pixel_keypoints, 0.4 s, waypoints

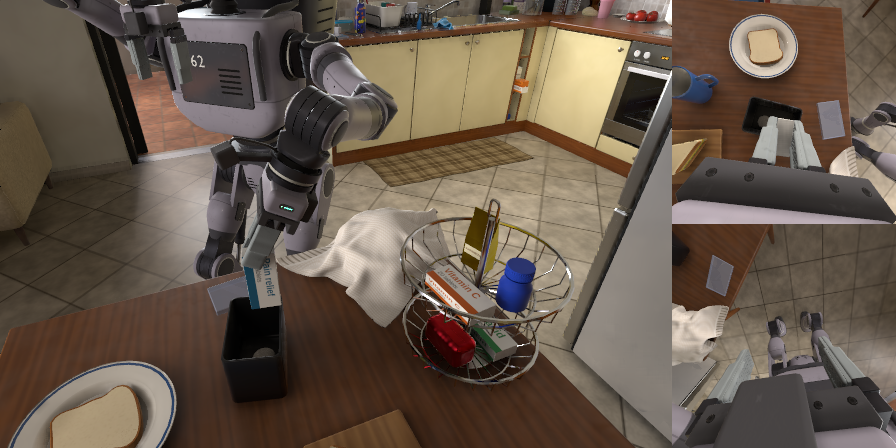R -341 -297 812, 2 83 55, -91 -21 35, 94. L -115 40 574, -44 79 42, -18 -54 83, 21. Camera 568, -2 -83 -55

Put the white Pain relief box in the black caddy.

R312174500 L445441501411535498411559504
